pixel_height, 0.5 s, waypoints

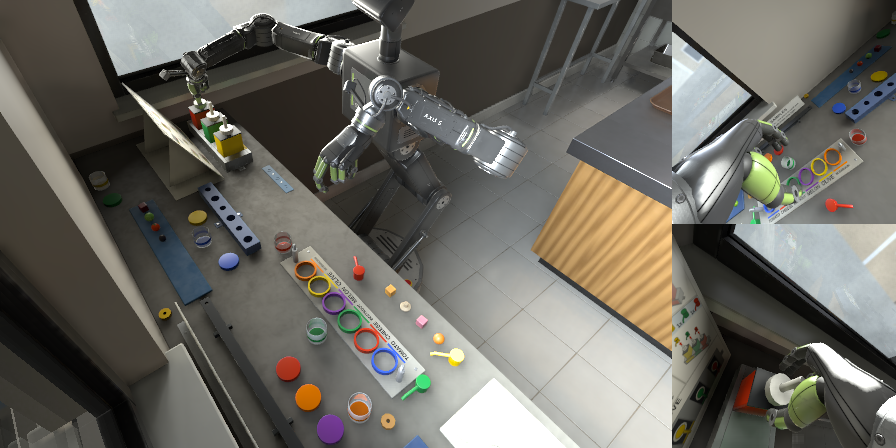R -522 818 1410, 1 100 3, -38 -2 92, 60, tips 14 9 125, 24 84 125, 6 84 126, -10 41 61, -22 40 55. L 6 615 716, 0 100 -1, 84 1 54, 59, tips 15 -10 124, 24 -84 126, 7 -84 125, -10 -40 66, -21 -39 59. Base. Camera 962, 0 73 68, 100 -1 0

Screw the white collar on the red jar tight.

R199100144499393498499t501500500i500500500m500499500r500500505l501499504 L336179347500500500499t500500500i500499500m500500500l499500499 B500500500
